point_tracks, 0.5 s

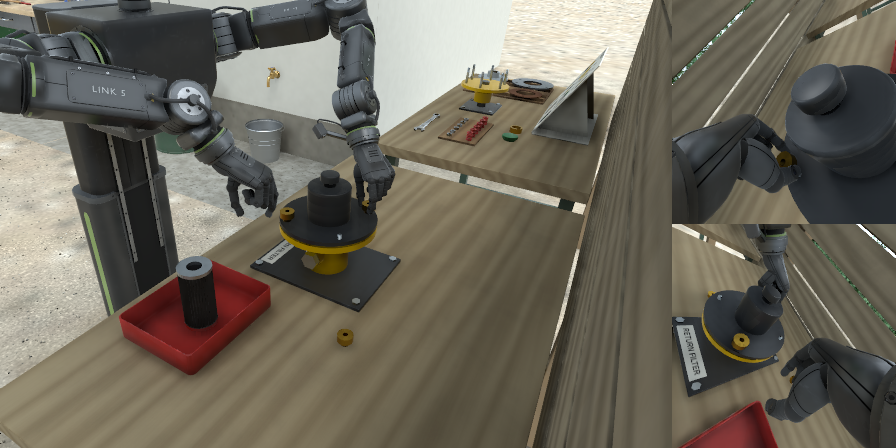R -137 -22 793, -4 86 51, 100 3 3, 21, tips 12 15 104, 12 63 105, 5 36 62, -8 34 55, -18 32 50. L 60 -37 924, -4 86 51, -44 -47 77, 8, tips 16 -25 104, 14 -55 105, 6 -38 53, -9 -36 47, -18 -35 43. Base. Camera 572, 4 -86 -51
0: (249.8, 142.2, 0.732)
1: (241.3, 209.3, 0.793)
2: (266.0, 210.0, 0.794)
3: (0.012, 0.015, 0.104)
4: (0.012, 0.063, 0.105)
5: (0.005, 0.036, 0.062)
6: (-0.008, 0.034, 0.055)
7: (-0.018, 0.032, 0.050)
10: (370.5, 146.5, 0.863)
11: (362.4, 201.1, 0.935)
12: (369.5, 207.5, 0.913)
13: (0.016, -0.025, 0.104)
14: (0.014, -0.055, 0.105)
15: (0.006, -0.038, 0.053)
16: (-0.009, -0.036, 0.047)
17: (-0.018, -0.035, 0.043)
base: (0.000, 0.000, 0.000)

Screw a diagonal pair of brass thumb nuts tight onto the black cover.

0: (250.5, 141.9, 0.733)
1: (241.8, 209.0, 0.793)
2: (266.7, 209.8, 0.795)
5: (0.005, 0.037, 0.062)
6: (-0.009, 0.034, 0.055)
7: (-0.017, 0.032, 0.050)
10: (373.4, 146.0, 0.865)
11: (361.3, 200.6, 0.936)
12: (375.4, 206.2, 0.918)
13: (0.016, -0.021, 0.103)
14: (0.013, -0.060, 0.105)
